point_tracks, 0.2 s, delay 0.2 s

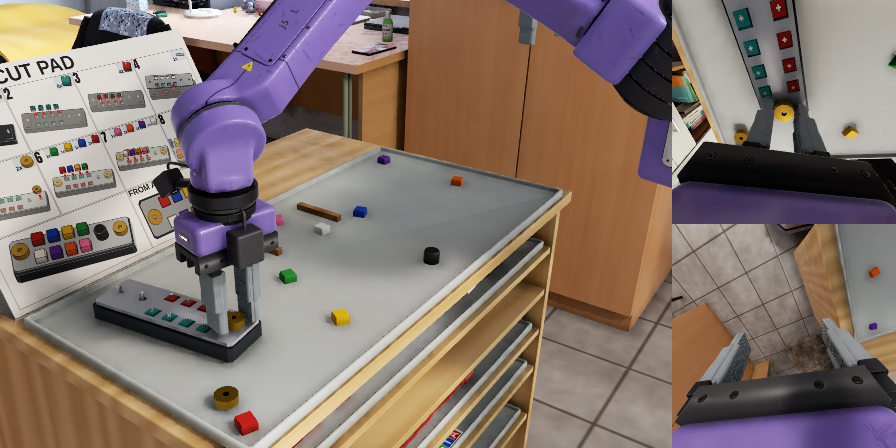R 372 -338 1260, 1 90 43, -77 28 -57, 94. L -112 97 770, 1 90 43, 77 -28 58, 28. Base. Camera 469, -1 -90 -43
0: (552.9, -39.2, 1.208)
1: (563.3, 28.7, 1.292)
2: (524.4, 36.6, 1.227)
10: (224.0, 211.9, 0.719)
11: (250.7, 304.6, 0.784)
12: (212.7, 320.4, 0.756)
base: (0.000, 0.000, 0.000)

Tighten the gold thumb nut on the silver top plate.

0: (553.0, -39.2, 1.208)
1: (563.4, 28.7, 1.292)
2: (524.5, 36.7, 1.227)
10: (224.1, 212.4, 0.719)
11: (241.4, 312.8, 0.771)
12: (222.6, 312.9, 0.771)
